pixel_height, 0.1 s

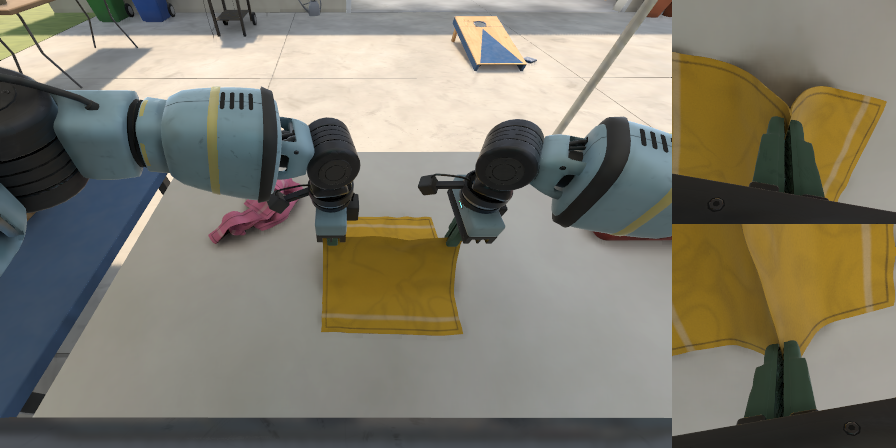R 228 419 314, 0 100 9, 0 -9 100, 3. L -7 419 317, 1 100 9, 0 -9 100, 3. Base. Head 0 50. Camera 529, 0 77 64, 100 0 0

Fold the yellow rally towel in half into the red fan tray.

R457227141505499500502 L331226141505499500501 B500500500
